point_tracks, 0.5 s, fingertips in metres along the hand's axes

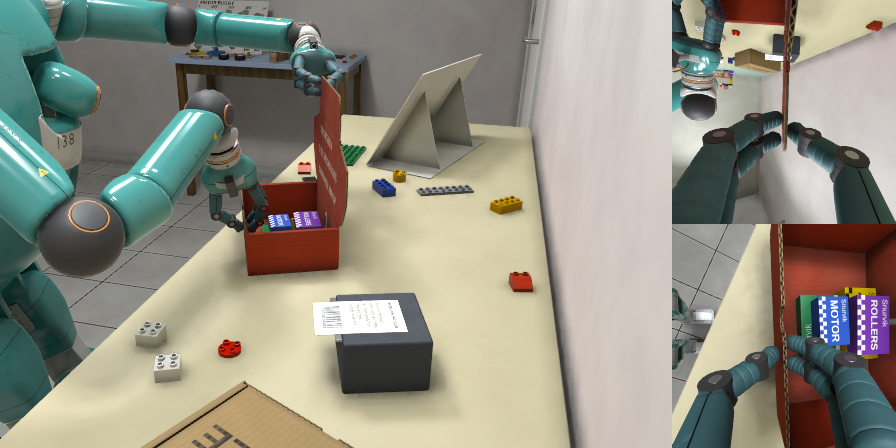R -162 -4 1091, 13 69 71, 96 -26 8, 5, tips 0 -12 146, 12 10 147, -12 9 147. L -27 -259 1139, 18 61 -78, 98 -7 17, 3, tips 0 11 146, 12 -9 147, -12 -10 147. Base. Camera 498, 1 -92 -40
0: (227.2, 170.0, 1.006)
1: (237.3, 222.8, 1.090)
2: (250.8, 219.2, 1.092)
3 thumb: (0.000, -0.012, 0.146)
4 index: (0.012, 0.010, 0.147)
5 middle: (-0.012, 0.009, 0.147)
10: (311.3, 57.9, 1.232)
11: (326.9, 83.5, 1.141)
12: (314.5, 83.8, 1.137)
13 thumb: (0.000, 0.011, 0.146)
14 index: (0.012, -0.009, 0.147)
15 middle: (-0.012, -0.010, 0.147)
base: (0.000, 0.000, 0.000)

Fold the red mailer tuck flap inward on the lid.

0: (227.7, 170.9, 1.006)
1: (239.0, 223.2, 1.091)
2: (250.0, 220.3, 1.092)
3 thumb: (0.000, 0.012, 0.133)
4 index: (0.012, -0.008, 0.139)
5 middle: (-0.012, -0.009, 0.139)
10: (301.8, 60.6, 1.232)
11: (319.6, 84.9, 1.141)
12: (309.3, 87.9, 1.139)
13 thumb: (0.000, -0.012, 0.133)
14 index: (0.012, 0.010, 0.138)
15 middle: (-0.012, 0.009, 0.138)
